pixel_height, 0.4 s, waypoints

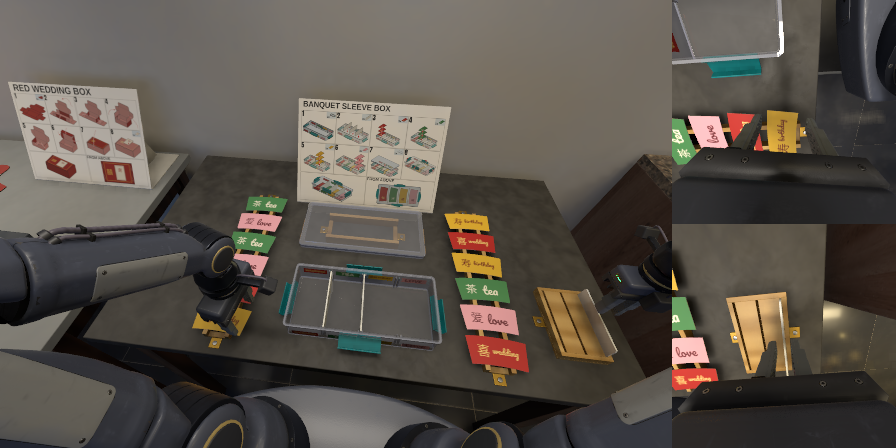R 567 570 264, 0 100 1, 99 0 -13, 20. L -198 577 256, 0 100 0, -27 0 -96, 62. Base. Camera 655, 0 76 65, 100 0 0

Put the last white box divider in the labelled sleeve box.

R600317051499499500500 L239312078 B500500500
